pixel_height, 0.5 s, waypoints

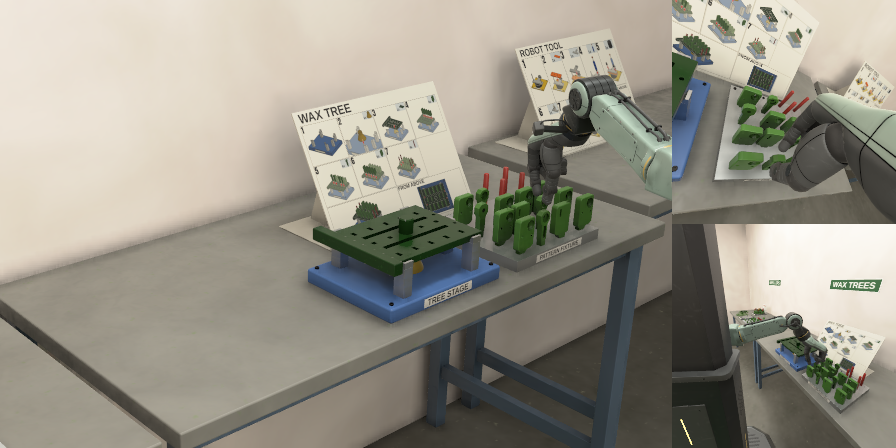R 421 734 1977, 0 100 2, -25 -2 97, 10, tips 19 35 149, 21 76 150, 8 52 90, -14 48 80. Base. Camera 863, 1 38 93, 100 -2 0

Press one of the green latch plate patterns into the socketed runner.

R526207098503451503501t500500500i500501500m500500500r500500500 B500500500
